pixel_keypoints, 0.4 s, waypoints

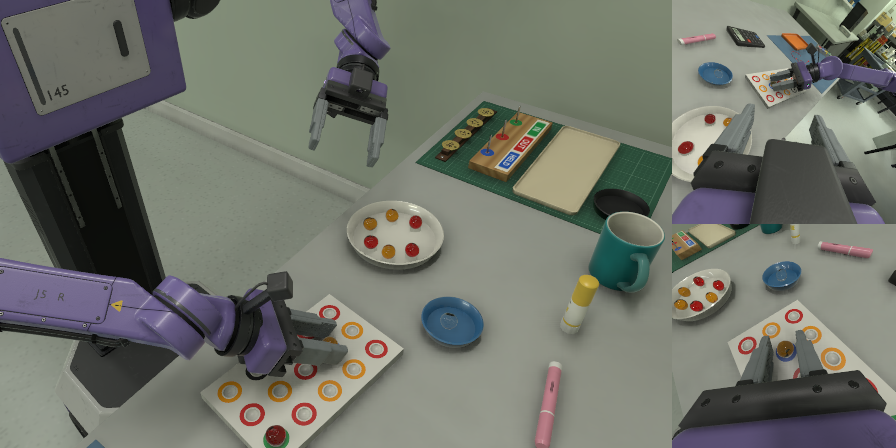R -9 153 709, 78 25 57, 33 62 -71, 34. L 13 -113 801, -15 88 -45, -95 -26 -19, 80. Camera 612, 0 -76 -65

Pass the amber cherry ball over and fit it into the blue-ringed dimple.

R410649492484645492497694492 L518293500475371500539400500
